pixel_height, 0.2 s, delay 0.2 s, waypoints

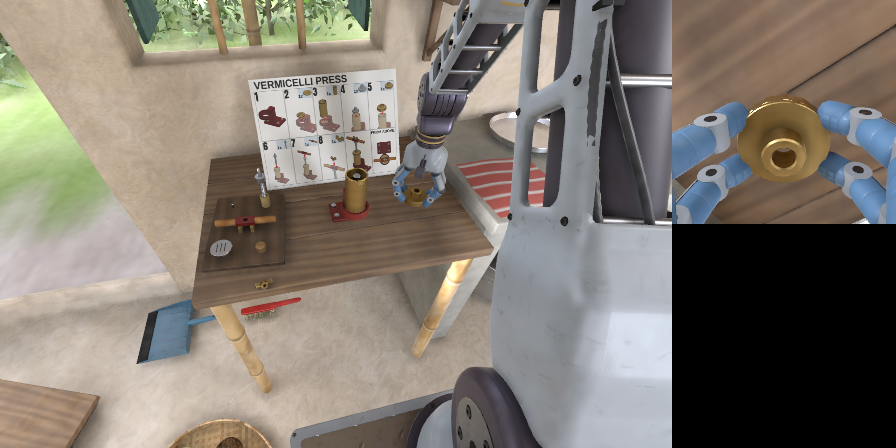R 200 483 570, 0 100 1, -94 0 33, 41, tips 19 -29 146, 18 28 146, -18 29 146, -18 -29 146. Camera 568, 0 72 70, 100 0 0

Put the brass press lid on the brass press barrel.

R403163189500414500485t499516495i500478493m500478493r500523493
